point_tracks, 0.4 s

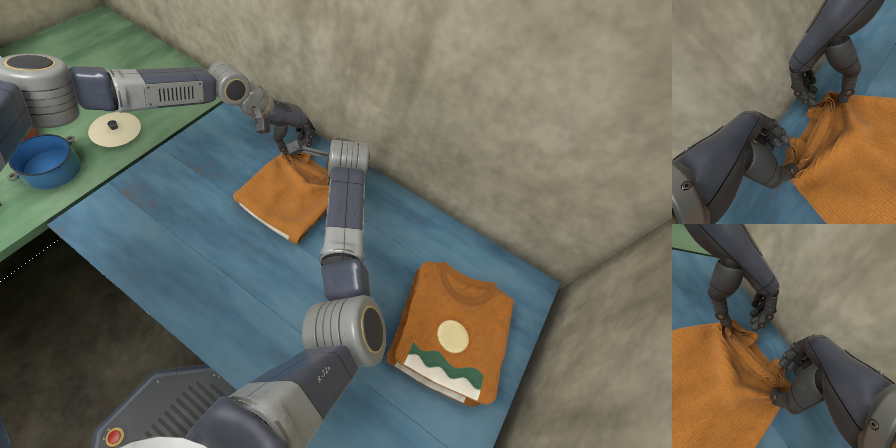R -6 -122 906, -16 44 88, 18 -86 47, 37, tips 15 21 124, 21 73 125, 4 73 125, -13 74 122, -28 75 109. L -101 -189 935, 0 56 83, -90 36 -24, 33, tips 15 -24 124, 21 -72 125, 4 -72 125, -13 -73 121, -28 -75 109. Base. Camera 1531, 11 -53 -84
0: (341.5, 139.5, 0.800)
1: (330.4, 181.3, 0.892)
2: (334.8, 162.2, 0.919)
3: (0.015, 0.021, 0.124)
4: (0.021, 0.073, 0.125)
5: (0.004, 0.073, 0.125)
6: (-0.013, 0.074, 0.122)
7: (-0.028, 0.075, 0.109)
10: (288.9, 106.3, 0.836)
11: (283.8, 149.5, 0.929)
12: (303.8, 142.7, 0.942)
13: (0.015, -0.024, 0.124)
14: (0.021, -0.072, 0.125)
15: (0.004, -0.072, 0.125)
16: (-0.013, -0.073, 0.121)
17: (-0.028, -0.075, 0.109)
base: (0.000, 0.000, 0.000)

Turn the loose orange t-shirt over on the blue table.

0: (337.5, 142.6, 0.795)
1: (331.0, 180.6, 0.897)
2: (335.5, 159.8, 0.917)
5: (0.004, 0.074, 0.125)
10: (285.9, 109.8, 0.830)
11: (284.6, 149.6, 0.933)
12: (306.1, 140.6, 0.940)
13: (0.015, -0.020, 0.125)
14: (0.021, -0.073, 0.126)
15: (0.004, -0.073, 0.125)
16: (-0.013, -0.074, 0.121)
17: (-0.028, -0.076, 0.109)
